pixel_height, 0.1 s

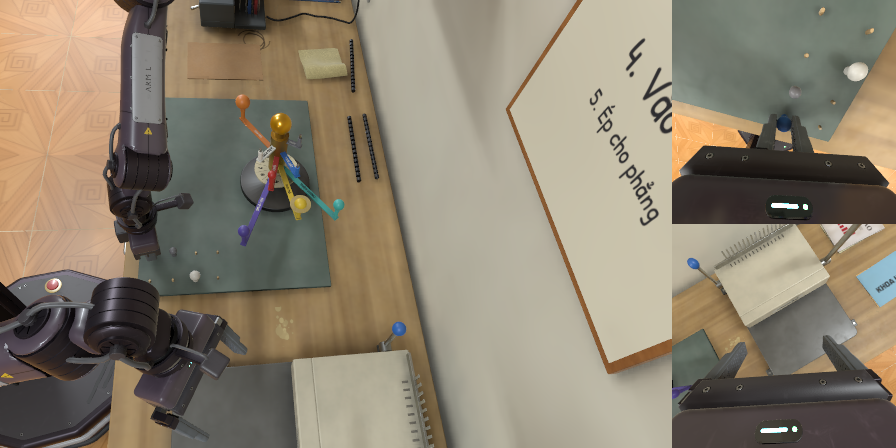R -46 703 140, 45 88 -16, -32 0 -95, 110. L -233 948 461, 0 100 0, 34 0 -94, 20. Base. Camera 984, 14 85 50, 99 -16 0

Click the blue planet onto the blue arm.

R218388281500500500500 L148245051500500500480 B500500500
